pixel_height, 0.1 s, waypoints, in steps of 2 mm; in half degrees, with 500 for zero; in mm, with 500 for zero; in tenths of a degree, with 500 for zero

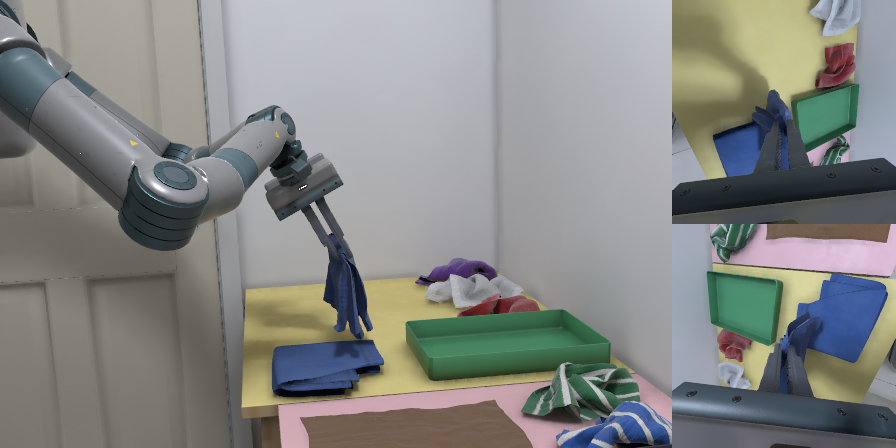R -3 294 1369, 43 88 17, -89 45 -9, 9. L -17 295 1494, 45 89 -7, 89 -45 10, 11. Base. Camera 1267, -1 17 99, 100 5 0

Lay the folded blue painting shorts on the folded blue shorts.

R344258486500501493496 L336245486501501493495 B500500500
